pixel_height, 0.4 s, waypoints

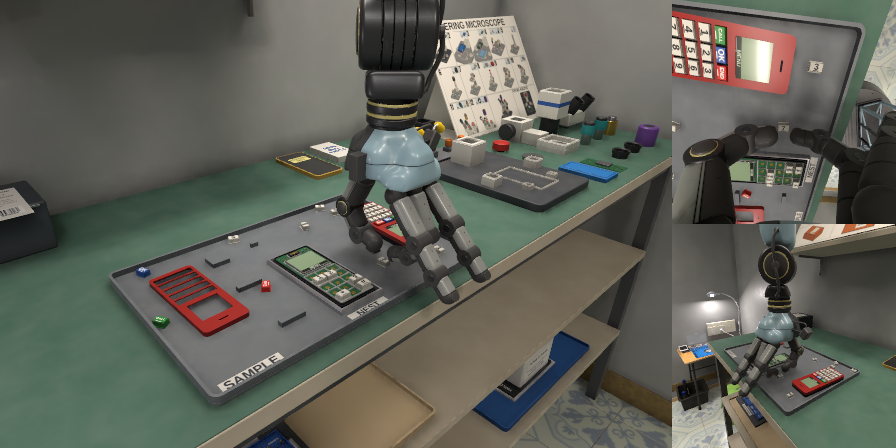R 66 323 565, 0 100 0, 70 0 -72, 14, tips 0 -20 158, 30 125 157, 0 17 160, -30 121 161. Camera 345, 0 44 90, 100 0 0

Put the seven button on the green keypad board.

R383256016501501500498t500502500i500500500m500498500r500504496
